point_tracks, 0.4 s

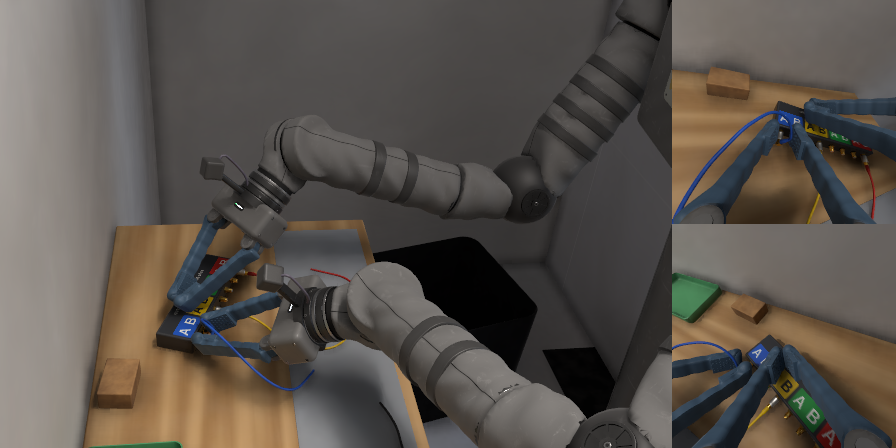R -200 97 1051, -61 79 -7, -66 -46 60, 0. L -159 137 1014, -85 18 49, 23 -71 67, 15. Camera 721, 6 -83 -56
0: (238.9, 224.8, 1.059)
1: (186.1, 301.2, 1.045)
2: (177.8, 293.3, 1.057)
10: (287.3, 320.1, 0.956)
11: (213.3, 321.1, 1.026)
12: (204.2, 343.1, 1.003)

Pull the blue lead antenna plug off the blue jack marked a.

0: (238.5, 237.6, 1.069)
1: (187.7, 314.3, 1.056)
2: (179.4, 306.4, 1.068)
10: (285.0, 325.6, 0.958)
11: (210.0, 331.8, 1.024)
12: (204.8, 344.5, 1.011)
